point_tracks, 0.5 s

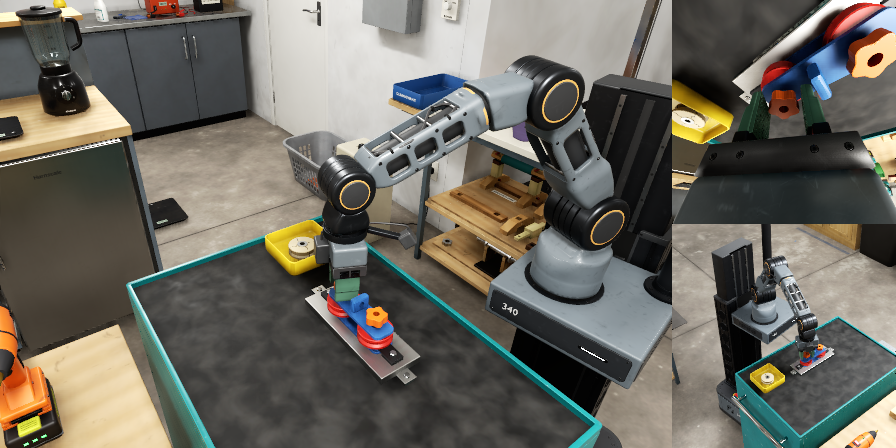R 13 101 818, -1 85 53, 17 53 -83, 40. Base. Camera 598, 0 -84 -54
0: (344.1, 222.4, 0.755)
1: (339.5, 272.0, 0.843)
2: (346.1, 294.4, 0.793)
base: (0.000, 0.000, 0.000)

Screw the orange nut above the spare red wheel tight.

0: (344.5, 222.1, 0.754)
1: (326.2, 279.3, 0.825)
2: (360.6, 286.0, 0.811)
